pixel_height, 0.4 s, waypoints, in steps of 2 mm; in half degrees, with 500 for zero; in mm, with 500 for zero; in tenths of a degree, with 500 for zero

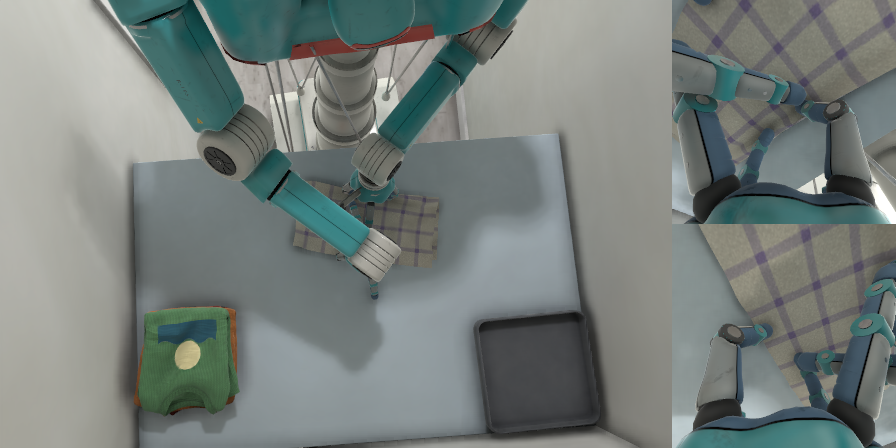R 56 1117 94, -4 99 12, 97 1 24, 38, tips 0 -26 123, 97 0 108, 0 26 123, -96 0 108. L 71 1114 205, 0 99 -12, -100 0 8, 38, tips 0 26 123, 97 0 108, 0 -26 123, -96 0 108. Base. Camera 1932, 0 99 13, 100 0 0

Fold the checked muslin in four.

R362249405500500500501t500500500i500500500m500499500r500500500 L369196407500500500501t500500500i500500500m500500500r500500500
